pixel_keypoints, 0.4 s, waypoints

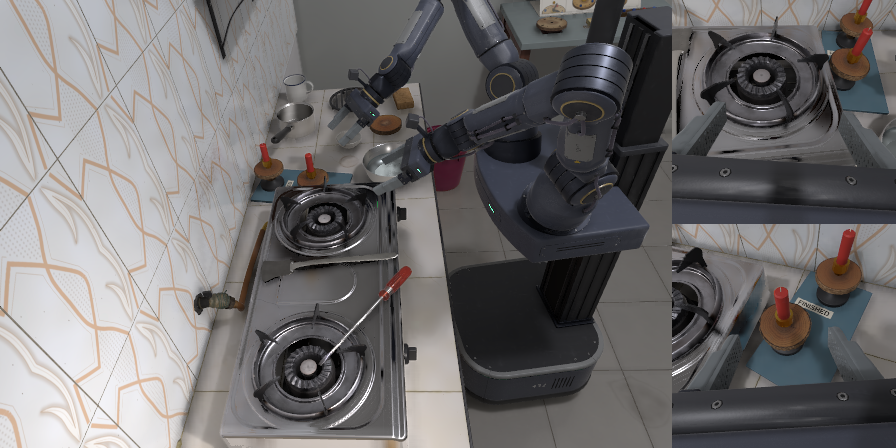R 6 -255 1332, -68 68 28, -34 -62 71, 81. L 113 -119 1128, -73 35 59, 22 -69 69, 106. Base. Camera 932, -11 -72 -69

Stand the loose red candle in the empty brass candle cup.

R553299489526361495517332501 L588391500 B500500500
